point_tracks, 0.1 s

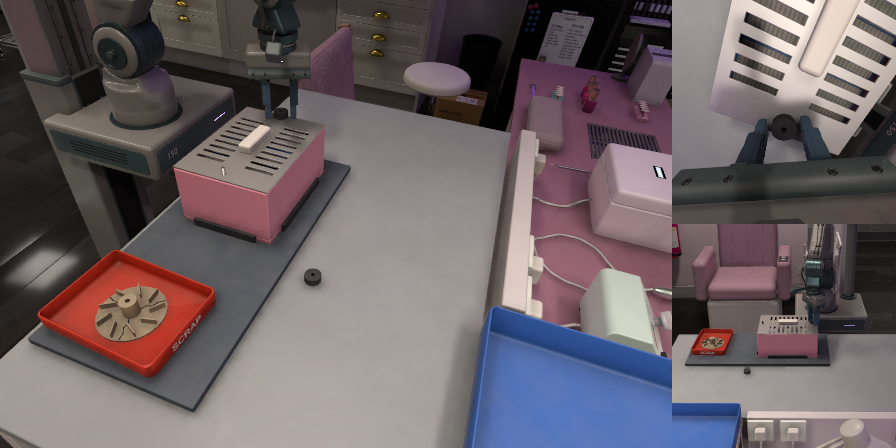R -107 -218 852, -5 75 65, -99 4 -12, 37. Base. Camera 1399, 5 -76 -65
0: (277.4, 47.4, 0.773)
1: (294.5, 110.2, 0.855)
2: (265.0, 110.5, 0.848)
base: (0.000, 0.000, 0.000)

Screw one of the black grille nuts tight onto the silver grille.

0: (277.5, 47.4, 0.773)
1: (292.6, 107.2, 0.864)
2: (266.7, 113.7, 0.839)
